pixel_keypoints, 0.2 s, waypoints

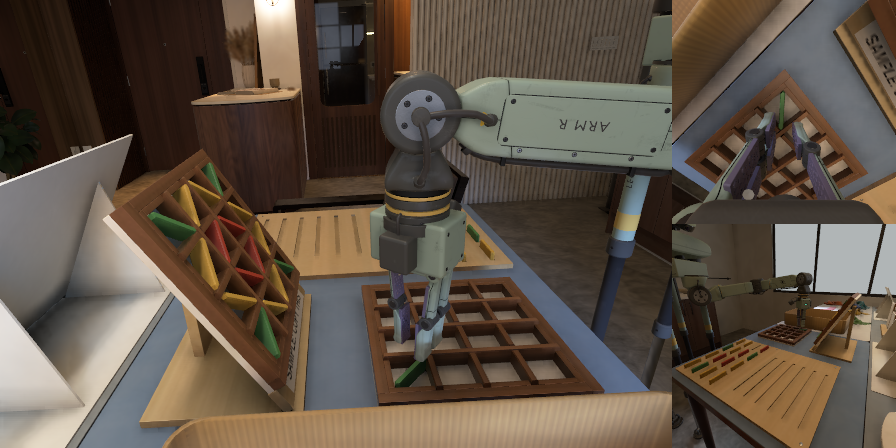R 91 123 456, 6 92 38, -77 -20 61, 21. Base. Camera 354, -5 -92 -38

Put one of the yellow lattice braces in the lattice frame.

R589487573603630571571616562 B500500500
